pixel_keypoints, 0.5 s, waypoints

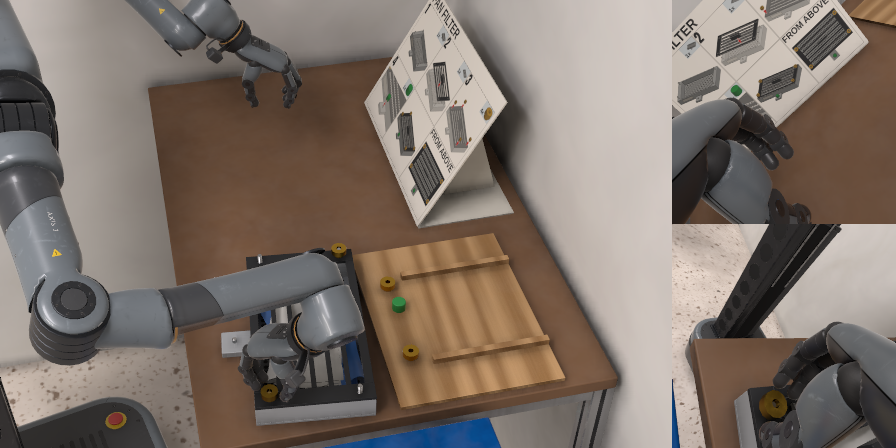R -98 246 1584, 1 75 66, -83 -36 42, 33, tips 17 22 123, 26 71 124, 6 71 125, -13 41 67. L -127 -242 2025, -1 74 67, -99 7 -9, 46, tips 17 -16 124, 26 -78 125, 6 -78 125, -15 -78 121. Base. Camera 1307, -1 -75 -66

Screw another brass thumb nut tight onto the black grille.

R432661500452750501419732498t500501500i500500500m500500500r500500499 L432234500416315500452312500t500501500i500500500m500499499r500500500 B500500500
